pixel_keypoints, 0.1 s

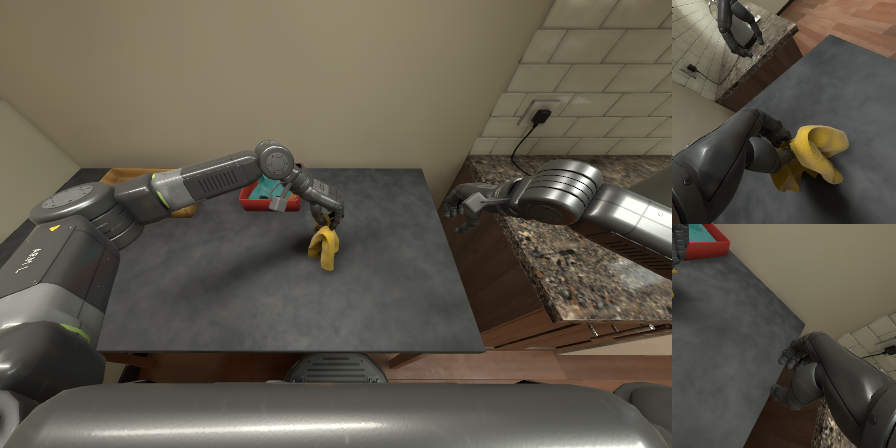R 282 -7 532, 0 60 80, -14 -79 60, 34, tips 15 22 124, 21 71 125, 4 71 125, -12 71 121, -27 74 109. L -21 -1 600, 0 61 79, -100 0 0, 0, tips 18 -40 124, 25 -55 125, 5 -53 126, -12 -50 122, -27 -51 109. Base. Head 0 53. Camera 593, 0 -60 -80

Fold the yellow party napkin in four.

R643438500t500500500i500500500m500500500r500500500l500500500 L494455520492502517499502517t502468483i495517492m500511495r500501500l500500500 B500500500
